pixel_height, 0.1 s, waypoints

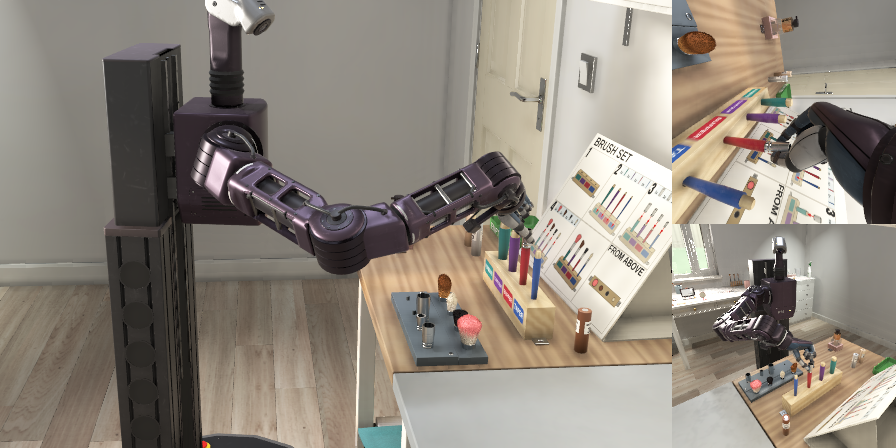R 339 485 1379, 63 76 14, -16 -4 99, 4, tips 12 27 104, 14 50 106, 5 37 56, -8 35 49, -18 34 45. Base. Camera 637, 0 32 95, 100 -1 0

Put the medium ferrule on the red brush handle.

R524238146500500500496t504526488i504474486m500500498r499501498l500501498 B500500500
